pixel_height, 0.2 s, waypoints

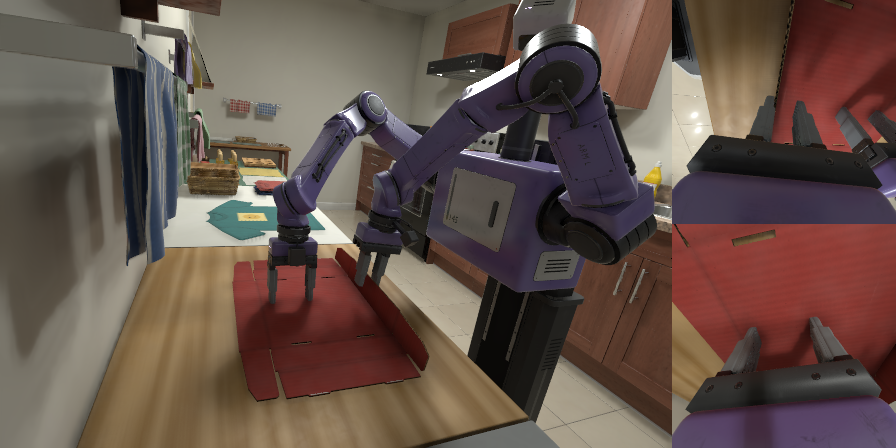R -57 376 667, 4 99 -13, 94 0 33, 69. L 106 337 698, -12 99 -4, -94 -12 -32, 28. Base. Camera 393, 3 30 95, 99 -11 0

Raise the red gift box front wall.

R290297008500500499501 L369279055500500500499 B500500500
